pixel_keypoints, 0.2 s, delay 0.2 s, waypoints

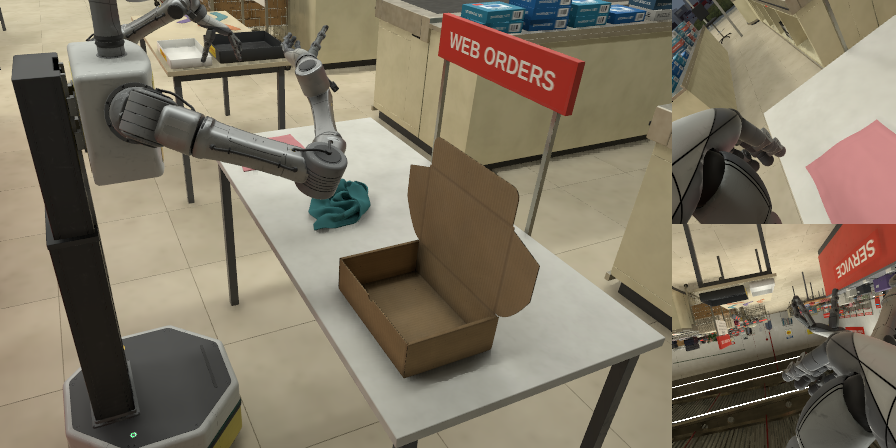R -74 -545 1666, 30 -85 43, -76 5 64, 104, tips 9 -10 133, 25 112 135, 6 113 135, -11 113 131. L -394 -572 1968, -3 85 52, -91 19 -37, 104, tips 9 10 133, 25 -112 135, 7 -113 135, -11 -113 131. Base. Camera 1696, 3 -85 -52

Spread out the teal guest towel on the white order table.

R478265509521286531501243511t500500500i500500500m500500500r500500500 L383197500368254500403249500 B500500500
